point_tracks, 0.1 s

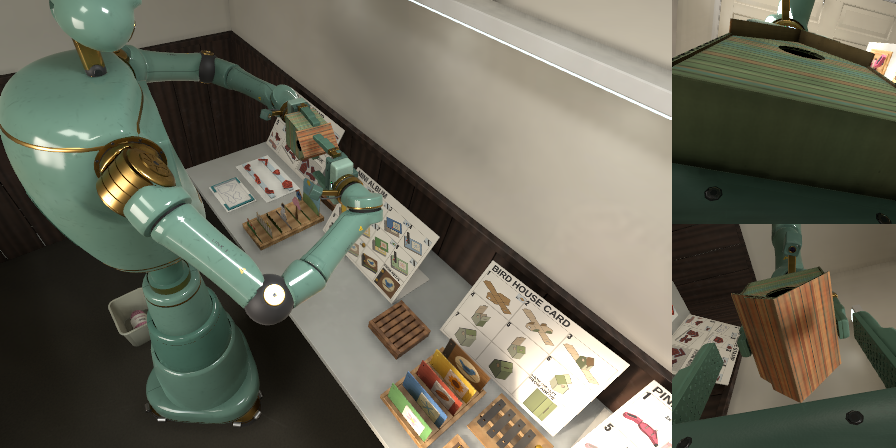R -44 -165 998, -52 -63 58, 5 -70 -71, 100. L -56 -220 1048, 48 65 -59, -6 69 72, 91. Base. Camera 1981, 6 -69 -72
0: (342.8, 184.1, 0.928)
1: (316.9, 175.5, 1.041)
2: (317.8, 135.7, 0.955)
10: (294.3, 115.6, 1.118)
11: (313.2, 155.8, 1.088)
12: (313.9, 119.9, 1.008)
base: (0.000, 0.000, 0.000)

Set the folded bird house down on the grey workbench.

0: (335.8, 176.2, 0.946)
1: (311.2, 168.6, 1.059)
2: (311.6, 129.0, 0.974)
10: (294.3, 115.6, 1.118)
11: (313.3, 155.2, 1.087)
12: (314.0, 120.5, 1.009)
